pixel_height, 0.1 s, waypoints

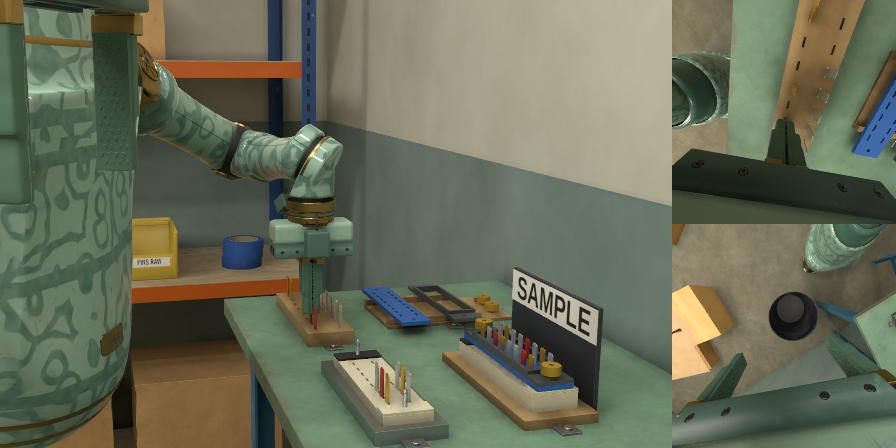R -130 47 418, 0 100 0, 14 0 99, 110. L -34 335 1178, 0 100 0, 97 0 26, 1. Base. Camera 384, 0 18 98, 100 -1 0

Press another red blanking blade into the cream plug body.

R068159337 L310295061500500500499 B500500500
